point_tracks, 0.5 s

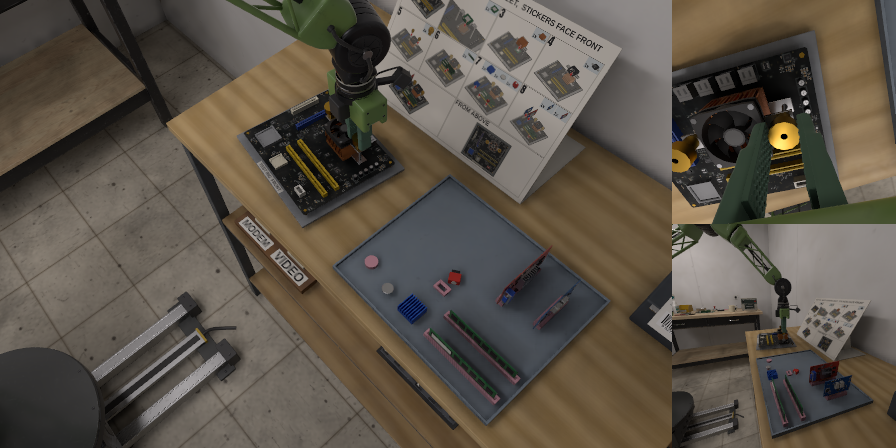R 43 -150 998, 8 53 84, 53 70 -49, 24. Base. Camera 850, -8 -53 -84
0: (355.7, 92.6, 0.897)
1: (351.9, 133.3, 1.009)
2: (365.3, 148.5, 0.987)
base: (0.000, 0.000, 0.000)

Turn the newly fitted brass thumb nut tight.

0: (355.5, 92.5, 0.897)
1: (349.2, 130.8, 1.012)
2: (367.9, 150.9, 0.984)
